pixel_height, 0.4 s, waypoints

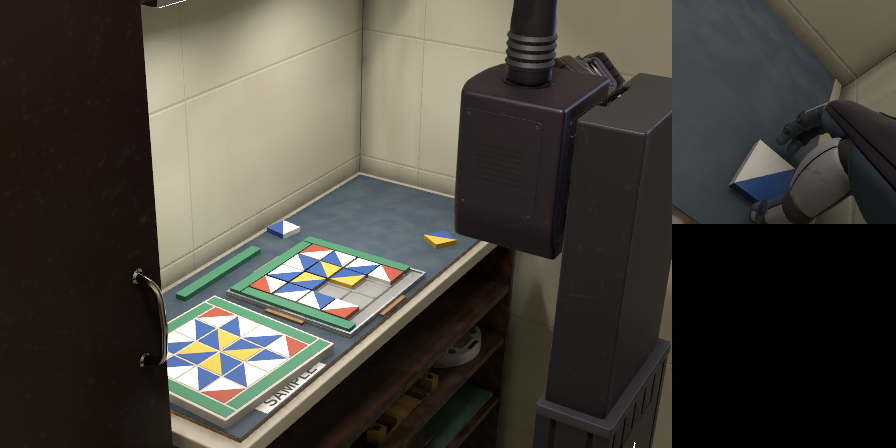R 308 898 1993, -1 100 1, -86 -1 52, 55, tips 13 5 105, 20 73 106, 5 73 106, -8 34 56, -18 33 50. Base. Camera 933, 0 43 90, 100 -1 0

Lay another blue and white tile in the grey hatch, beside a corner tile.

R476208022500500500499t500500500i500500500m500500500r500500500l501500499 B500500500
